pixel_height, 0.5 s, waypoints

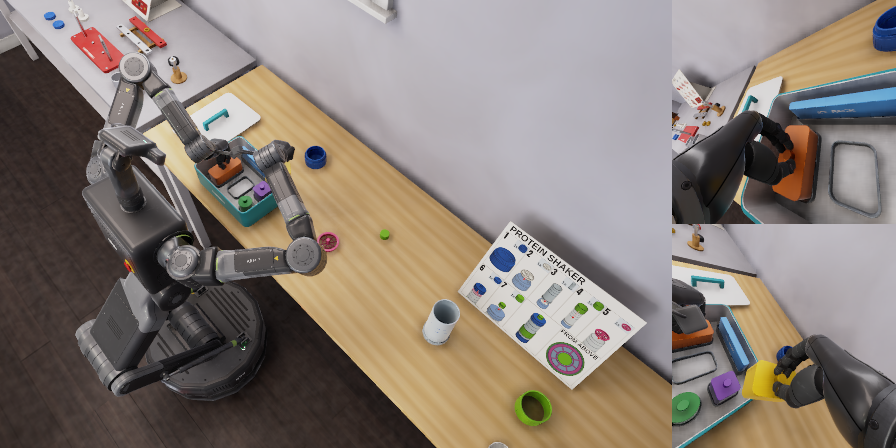R -187 1227 1006, -6 99 11, 20 -9 97, 9, tips 15 32 124, 24 55 125, 7 58 126, -10 43 56, -22 42 51. L -396 1356 1118, -2 100 2, -16 2 -99, 14, tips 15 -30 124, 24 -58 125, 6 -61 125, -10 -43 56, -22 -42 51. Base. Camera 1435, 0 84 54, 100 0 0

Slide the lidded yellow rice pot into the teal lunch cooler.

R266163197501483500491t500511497i499495499m499492496r501499501l501500501 L219144129500482500527t500512500i500483500m500487500r500502508l501503506 B500500500
